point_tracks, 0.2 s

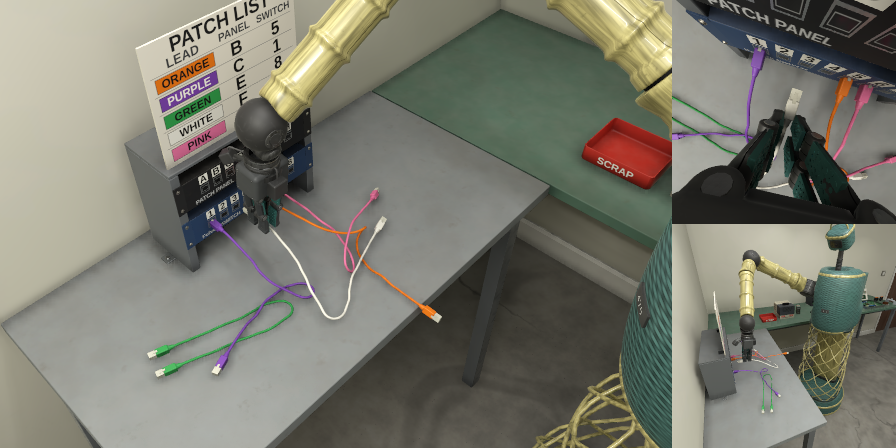R -137 -14 1263, -7 64 77, 69 -52 50, 12. Base. Camera 1029, -2 -70 -72
0: (261.4, 171.2, 1.171)
1: (256.0, 220.0, 1.255)
2: (268.8, 211.1, 1.271)
base: (0.000, 0.000, 0.000)

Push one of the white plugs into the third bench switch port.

0: (256.0, 172.1, 1.195)
1: (252.7, 218.1, 1.282)
2: (260.6, 212.8, 1.292)
